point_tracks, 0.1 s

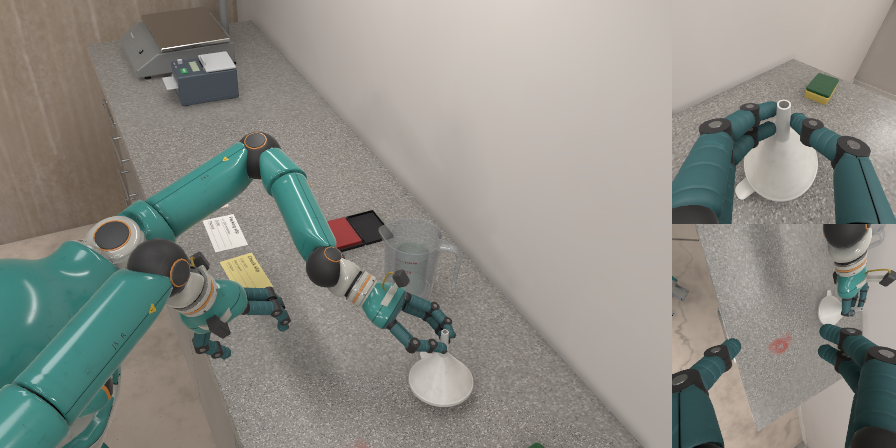R -120 158 1006, 38 45 81, 85 -52 -10, 79, tips 0 -53 145, 12 43 146, -12 43 146. L 180 199 1187, 84 53 -9, -42 55 -72, 11, tips 0 14 145, 12 -13 147, -12 -15 147. Camera 1914, 1 -79 -61
0: (208.6, 302.6, 0.909)
1: (223.9, 349.3, 1.011)
2: (280.6, 314.8, 1.001)
3: (0.000, -0.053, 0.145)
4: (0.012, 0.043, 0.146)
5: (-0.012, 0.043, 0.146)
10: (381.0, 301.3, 1.198)
11: (437.5, 345.5, 1.176)
12: (443.2, 333.3, 1.198)
13: (0.000, 0.014, 0.145)
14: (0.012, -0.013, 0.147)
15: (-0.012, -0.015, 0.147)

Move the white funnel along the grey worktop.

0: (231.8, 331.2, 0.918)
1: (260.1, 350.9, 1.033)
2: (305.1, 336.0, 1.001)
3: (0.000, -0.044, 0.145)
4: (0.012, 0.031, 0.146)
5: (-0.012, 0.031, 0.146)
10: (372.8, 311.2, 1.197)
11: (429.0, 355.2, 1.176)
12: (433.3, 347.3, 1.190)
13: (0.000, 0.004, 0.141)
14: (0.012, -0.005, 0.144)
15: (-0.012, -0.007, 0.144)
